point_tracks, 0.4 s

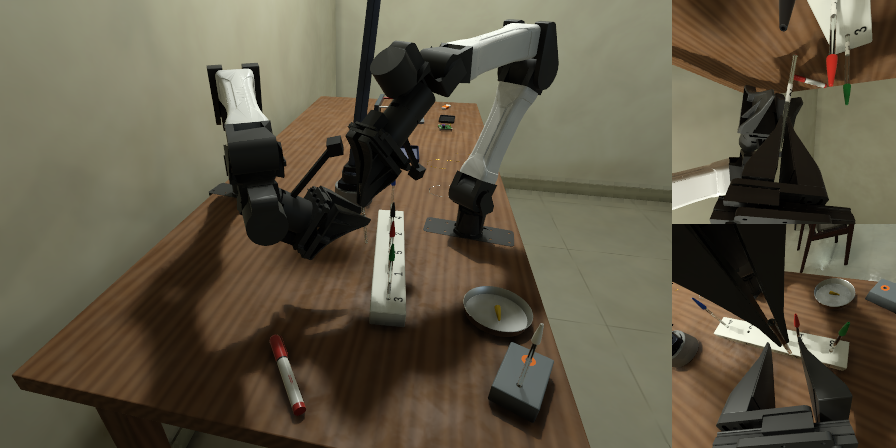R 41 -16 662, 81 34 48, 28 49 -82, 36. L 47 -41 649, -60 80 -6, 57 38 -72, 5. Camera 483, -1 -86 -52
0: (299.6, 186.7, 0.604)
1: (353.8, 206.2, 0.685)
2: (364.7, 221.6, 0.640)
10: (405.1, 142.6, 0.656)
11: (367.7, 201.2, 0.640)
12: (358.5, 196.3, 0.658)

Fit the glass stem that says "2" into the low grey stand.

0: (283.6, 178.7, 0.591)
1: (341.1, 199.8, 0.671)
2: (351.1, 214.9, 0.626)
10: (411.5, 146.8, 0.657)
11: (375.1, 205.5, 0.641)
12: (367.0, 201.6, 0.655)
